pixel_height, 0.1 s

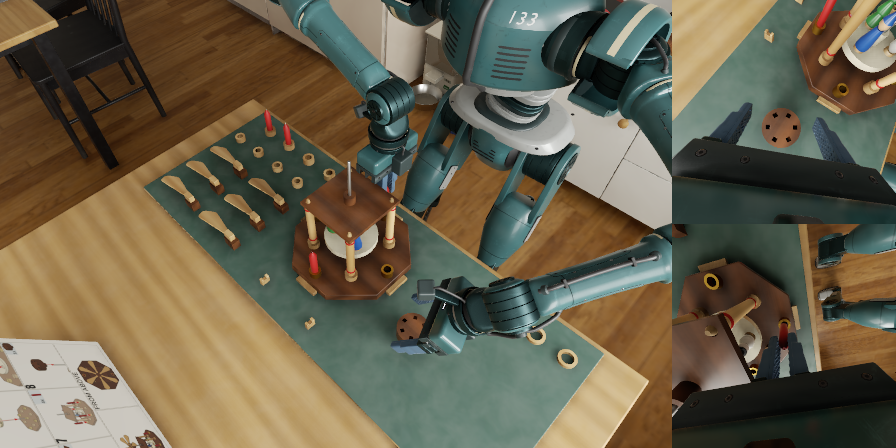R 62 719 633, -1 100 0, 72 0 70, 12. L 90 764 375, -56 78 28, 44 -1 90, 85. Base. Camera 833, -4 79 61, 100 5 0

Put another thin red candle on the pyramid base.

R385189108500500500488
